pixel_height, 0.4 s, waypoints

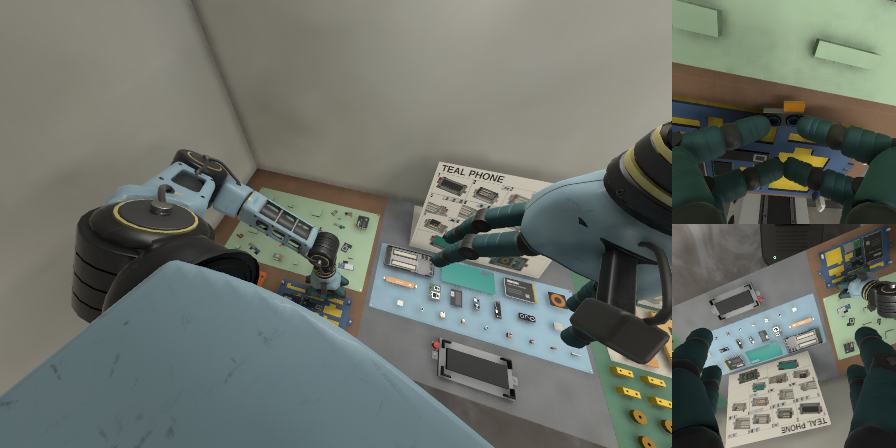R 180 230 78, 0 100 0, -80 0 60, 112, tips 19 -66 131, 19 66 131, -19 66 131, -19 -66 131. L -28 703 196, 1 98 -20, 100 -2 -8, 17, tips 19 16 109, 19 -17 109, -19 -7 108, -19 6 108. Base. Camera 718, 0 84 54, 100 0 0

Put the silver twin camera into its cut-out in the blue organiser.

R507279488500500500500 L313315026488518501485t500497499i500504498m500502498r500498498 B500500500
